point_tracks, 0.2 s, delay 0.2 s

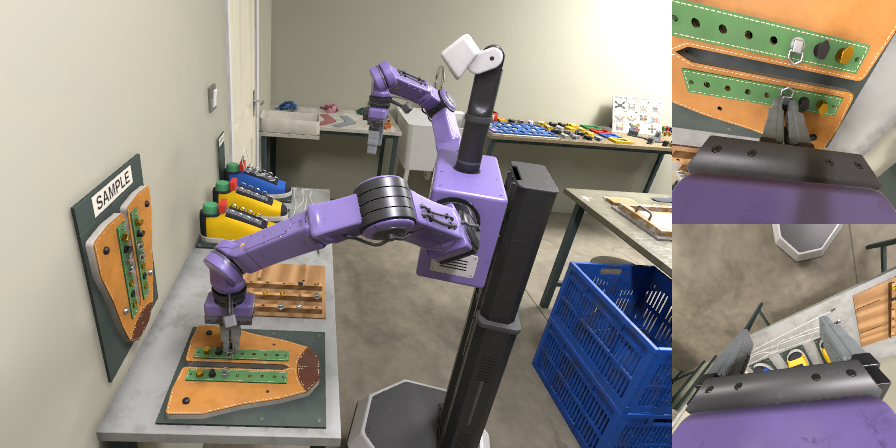R 123 -250 1376, -8 89 45, -25 42 -87, 94. L -227 260 940, -8 89 45, -100 -6 -7, 9. Base. Camera 707, 8 -89 -45
0: (378.3, 106.3, 1.322)
1: (376.6, 139.9, 1.426)
2: (370.5, 149.3, 1.327)
10: (228.7, 298.2, 0.886)
11: (223.7, 342.7, 0.939)
12: (237.1, 343.2, 0.941)
base: (0.000, 0.000, 0.000)

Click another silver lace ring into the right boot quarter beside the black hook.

0: (378.2, 106.3, 1.322)
1: (376.5, 139.9, 1.426)
2: (370.4, 149.3, 1.327)
10: (228.9, 304.5, 0.893)
11: (225.9, 348.4, 0.947)
12: (235.2, 348.7, 0.948)
